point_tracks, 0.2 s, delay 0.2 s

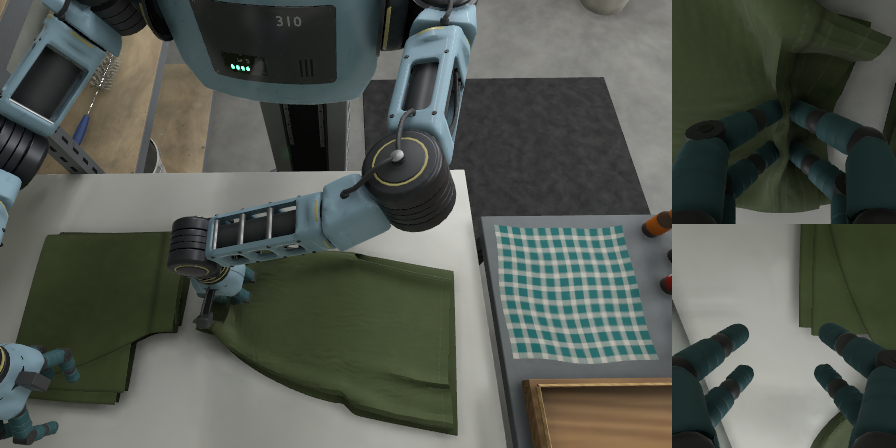R -399 243 593, -1 57 82, 8 -82 57, 50, tips 18 -33 131, 19 33 131, -19 33 131, -19 -33 131. L -192 121 789, 1 41 91, -99 -10 5, 1, tips 18 10 129, 19 -7 130, -19 -10 130, -19 9 130. Base. Camera 790, 0 -41 -91
0: (-9.8, 374.1, 0.495)
1: (34.5, 426.2, 0.573)
2: (58.2, 372.7, 0.613)
3: (0.018, -0.033, 0.131)
4: (0.019, 0.033, 0.131)
5: (-0.019, 0.033, 0.131)
6: (-0.019, -0.033, 0.131)
10: (213.4, 268.8, 0.680)
11: (225.3, 288.4, 0.790)
12: (236.2, 289.6, 0.789)
13: (0.018, 0.010, 0.129)
14: (0.019, -0.007, 0.130)
15: (-0.019, -0.010, 0.130)
16: (-0.019, 0.009, 0.130)
base: (0.000, 0.000, 0.000)

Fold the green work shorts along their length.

0: (-9.7, 374.4, 0.495)
1: (34.5, 426.4, 0.573)
2: (58.2, 372.9, 0.613)
4: (0.019, 0.032, 0.130)
6: (-0.019, -0.034, 0.131)
10: (211.1, 266.9, 0.671)
11: (223.7, 287.0, 0.781)
12: (234.5, 288.2, 0.780)
13: (0.018, -0.014, 0.115)
14: (0.019, 0.030, 0.101)
15: (-0.019, 0.028, 0.101)
16: (-0.019, -0.029, 0.100)
